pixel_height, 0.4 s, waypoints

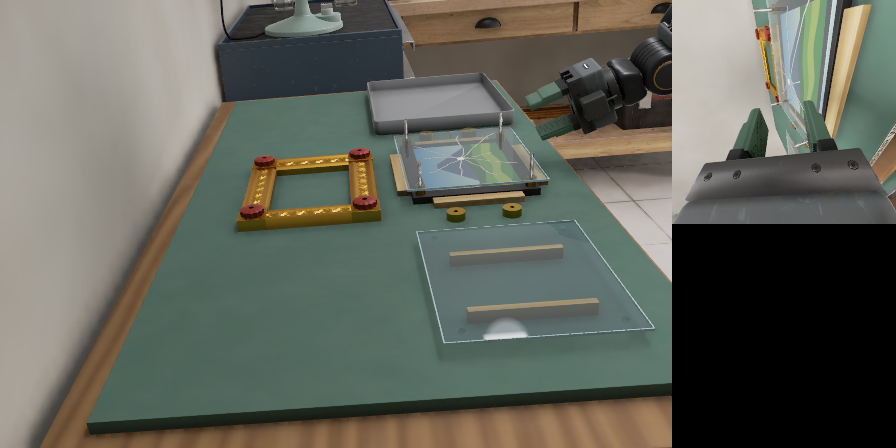R 296 346 1096, -93 36 5, 36 93 10, 45. Base. Camera 448, -3 42 91, 100 8 0

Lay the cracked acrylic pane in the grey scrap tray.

R554123084489497529500 B500500500
